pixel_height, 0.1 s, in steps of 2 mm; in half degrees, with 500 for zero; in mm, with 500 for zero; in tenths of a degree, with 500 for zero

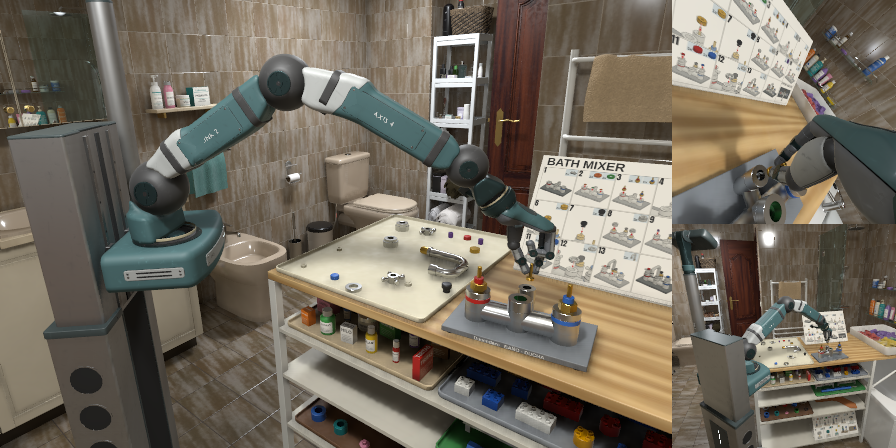R 358 360 787, 8 100 -6, 99 -8 -11, 0, tips 16 38 124, 16 55 126, 7 44 69. Base. Camera 1359, -1 31 95, 100 4 0

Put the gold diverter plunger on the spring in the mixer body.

R530267499501501499500t500504500i501496499m500500501 B500500500
